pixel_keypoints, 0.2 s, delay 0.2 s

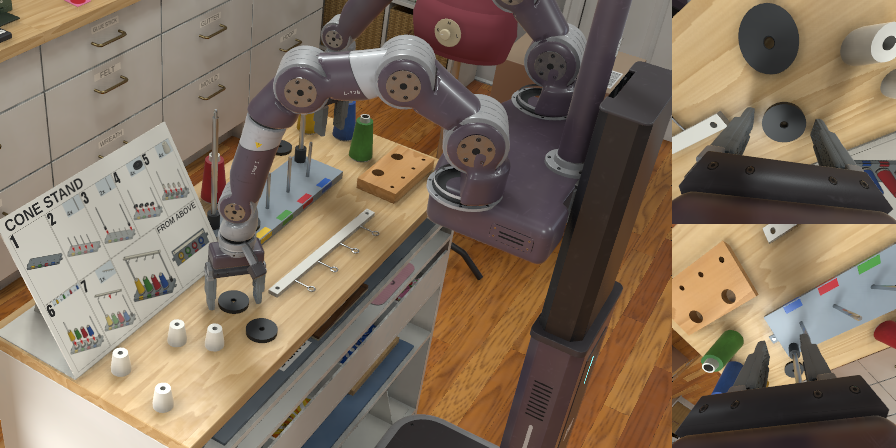R -14 -217 2109, -10 80 59, -76 32 -57, 44. L -193 140 1814, -10 81 58, -94 11 -31, 80. Base. Camera 1188, 9 -81 -59

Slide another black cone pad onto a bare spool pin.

R498280500 L400534500380613503415604498 B500500500
